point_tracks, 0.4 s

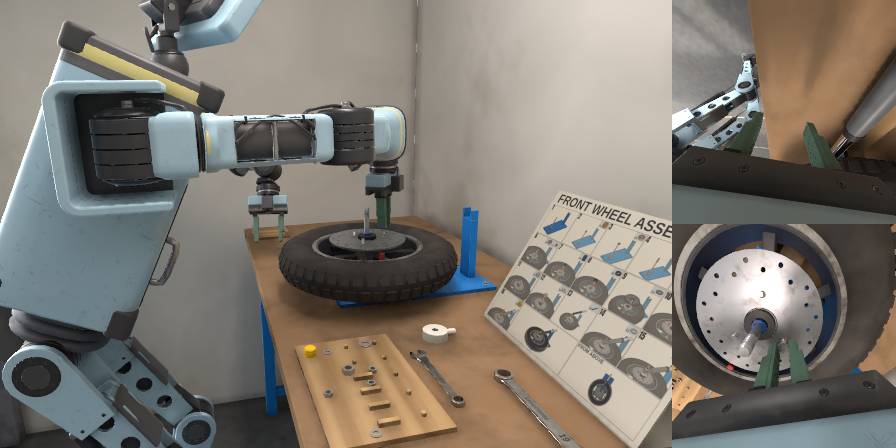R 114 -5 1156, 3 97 24, 44 -23 87, 14. L -194 40 1401, 4 99 -17, 100 -3 7, 57. Base. Camera 449, -2 -97 -25
0: (382.3, 170.8, 1.127)
1: (380.2, 222.7, 1.141)
2: (385.3, 219.5, 1.171)
10: (267.3, 196.2, 1.421)
11: (281.2, 236.5, 1.403)
12: (254.4, 237.2, 1.398)
base: (0.000, 0.000, 0.000)

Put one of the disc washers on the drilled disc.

0: (382.2, 176.9, 1.131)
1: (380.5, 228.4, 1.146)
2: (385.0, 225.4, 1.173)
10: (267.4, 196.3, 1.421)
11: (281.3, 236.5, 1.403)
12: (254.4, 237.3, 1.398)
